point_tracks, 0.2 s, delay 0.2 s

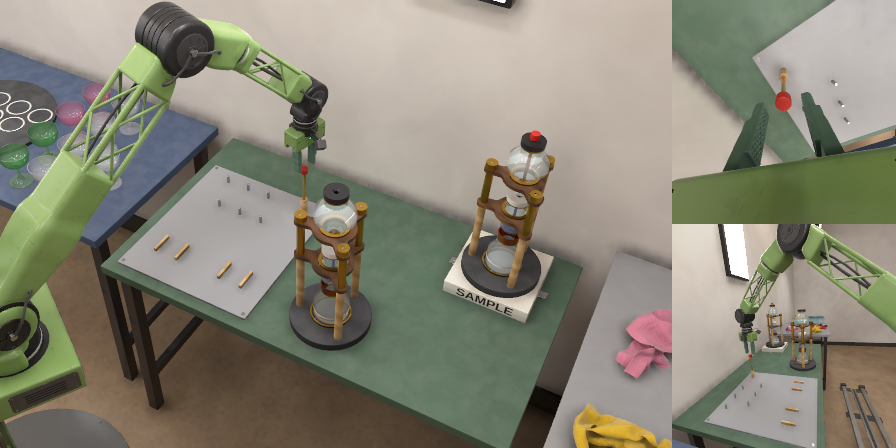R -86 -159 2152, -4 72 69, -68 49 -55, 44. Base. Camera 1556, 4 -72 -69
0: (304.0, 130.1, 2.069)
1: (311.6, 160.0, 2.170)
2: (295.4, 170.5, 2.135)
base: (0.000, 0.000, 0.000)

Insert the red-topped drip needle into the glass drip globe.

0: (303.6, 137.6, 2.089)
1: (310.2, 167.5, 2.187)
2: (296.1, 176.7, 2.157)
